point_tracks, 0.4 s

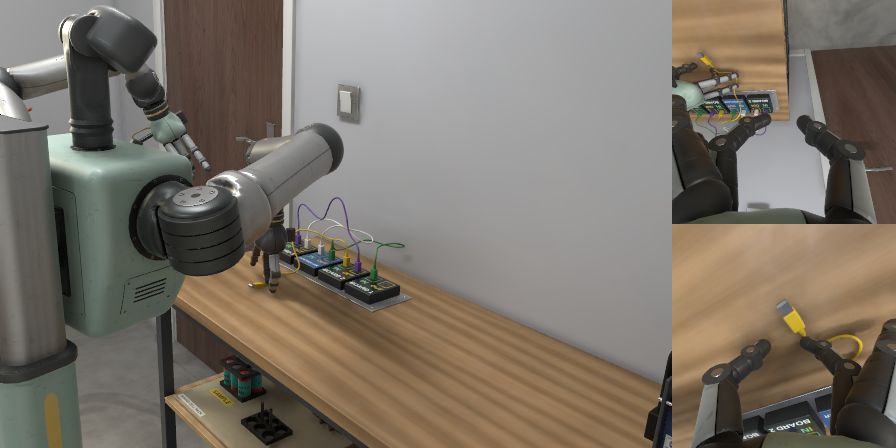R -157 138 1602, -4 95 31, -30 -31 90, 33, tips 0 -25 145, 23 103 129, 0 26 147, -23 103 129. L -375 -144 1679, 34 80 49, -52 -28 81, 29, tips 0 24 145, 23 -102 129, 0 -23 146, -23 -99 132. Base. Camera 1427, 4 -95 -30
0: (270.1, 233.4, 1.564)
1: (271.9, 285.0, 1.578)
2: (267.3, 276.4, 1.626)
3: (0.000, -0.025, 0.145)
4: (0.023, 0.103, 0.129)
5: (0.000, 0.026, 0.147)
6: (-0.023, 0.103, 0.129)
10: (163.7, 124.0, 1.619)
11: (182.5, 163.8, 1.698)
12: (189.1, 167.9, 1.659)
13: (0.000, 0.024, 0.145)
14: (0.023, -0.102, 0.129)
15: (0.000, -0.023, 0.146)
16: (-0.023, -0.099, 0.132)
base: (0.000, 0.000, 0.000)

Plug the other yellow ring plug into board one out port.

0: (270.2, 218.3, 1.554)
1: (272.1, 270.4, 1.567)
2: (267.4, 262.2, 1.615)
3: (0.000, -0.024, 0.145)
5: (0.000, 0.024, 0.147)
10: (163.6, 123.9, 1.619)
11: (182.4, 163.7, 1.699)
12: (189.1, 167.9, 1.658)
14: (0.023, -0.101, 0.130)
15: (0.000, -0.022, 0.147)
16: (-0.023, -0.103, 0.128)
